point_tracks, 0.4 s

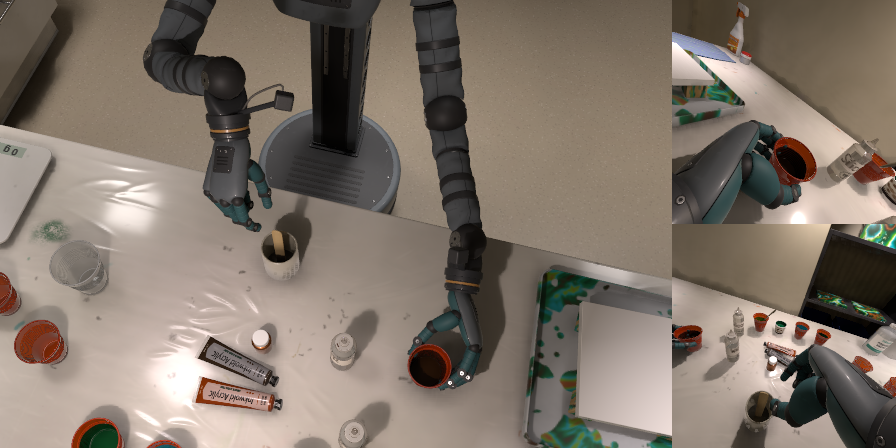R -121 -16 959, 33 56 76, -33 82 -46, 17, tips 15 24 124, 15 69 125, 6 44 74, -10 40 66, -22 39 60. L 159 240 1002, -68 72 13, -66 -68 31, 55, tips 15 -12 124, 21 -83 125, 4 -81 125, -12 -77 122, -28 -79 110. Camera 1798, 2 -43 -90
0: (225.2, 165.9, 0.868)
1: (264.3, 203.5, 0.968)
2: (255.4, 222.3, 0.951)
3: (0.015, 0.024, 0.124)
4: (0.015, 0.069, 0.125)
5: (0.006, 0.044, 0.074)
6: (-0.010, 0.040, 0.066)
7: (-0.022, 0.039, 0.060)
10: (479.9, 315.4, 0.987)
11: (413.5, 348.5, 1.014)
12: (444.9, 382.1, 0.990)
13: (0.015, -0.012, 0.124)
14: (0.021, -0.083, 0.125)
15: (0.004, -0.081, 0.125)
16: (-0.012, -0.077, 0.122)
17: (-0.028, -0.079, 0.110)

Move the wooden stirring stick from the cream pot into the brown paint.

0: (241.9, 180.9, 0.894)
1: (277.1, 219.1, 0.991)
2: (270.0, 233.0, 0.978)
3: (0.016, 0.033, 0.123)
4: (0.016, 0.063, 0.124)
5: (0.006, 0.044, 0.072)
6: (-0.010, 0.040, 0.064)
7: (-0.021, 0.039, 0.058)
10: (470.9, 299.6, 0.985)
11: (407.1, 335.1, 1.011)
12: (431.0, 361.8, 0.992)
13: (0.016, -0.023, 0.123)
14: (0.021, -0.075, 0.125)
15: (0.004, -0.076, 0.125)
16: (-0.012, -0.075, 0.122)
17: (-0.027, -0.077, 0.110)
